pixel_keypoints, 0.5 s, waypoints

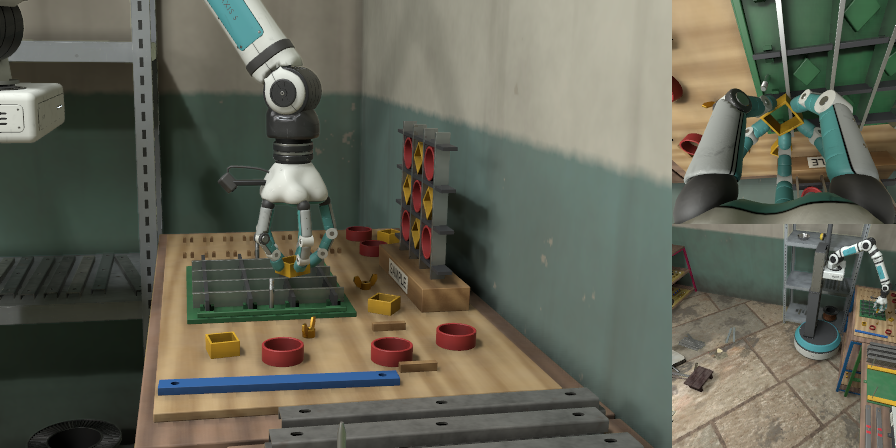R -64 53 1269, 0 98 21, 77 -13 62, 37, tips 0 -27 147, 25 -8 146, 14 22 146, -14 22 146, -25 -8 146. Base. Camera 414, 1 -98 -21

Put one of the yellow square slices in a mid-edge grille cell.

R433444529425560529442552527t500513494i487504494m496485493r504487494l513504494 B500500500
